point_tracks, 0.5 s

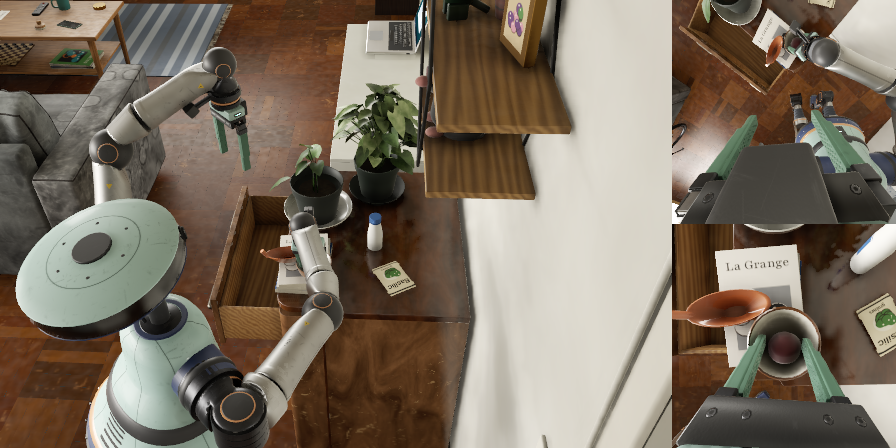R -61 110 1767, 8 46 88, 99 8 -14, 53. L -230 -154 1462, 3 75 67, 66 49 -58, 80. Camera 2139, -3 -75 -67
0: (307.4, 244.2, 1.661)
1: (299.6, 261.9, 1.772)
2: (325.8, 264.4, 1.762)
10: (226.2, 109.2, 1.382)
11: (246.4, 164.5, 1.433)
12: (221.4, 145.7, 1.491)

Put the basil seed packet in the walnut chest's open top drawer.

0: (306.8, 237.3, 1.634)
1: (299.0, 255.6, 1.745)
2: (325.6, 258.1, 1.736)
10: (243.1, 110.2, 1.376)
11: (268.2, 165.8, 1.407)
12: (246.2, 152.2, 1.480)
